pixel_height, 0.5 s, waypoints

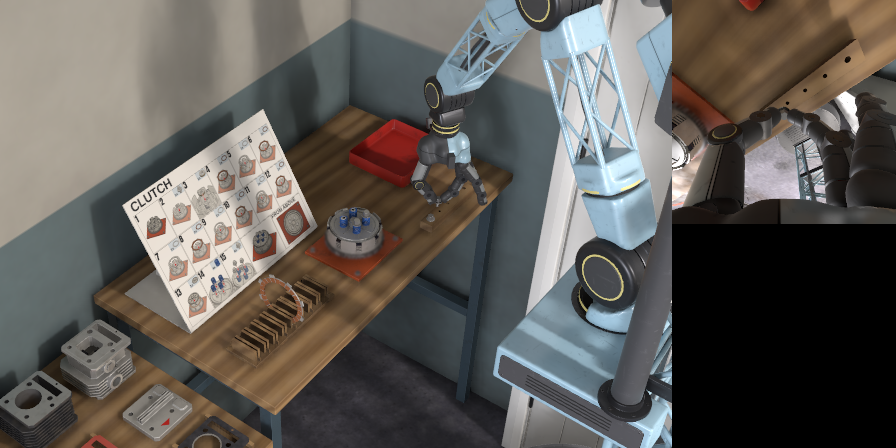R 246 1415 1776, 0 100 0, 98 0 20, 7, tips 0 -16 176, 30 100 174, 0 14 178, -30 95 177. Base. Camera 1486, 1 65 76, 100 -1 0

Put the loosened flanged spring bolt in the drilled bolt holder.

R440195065501523500493t500510496i500500500m500486495r500500500
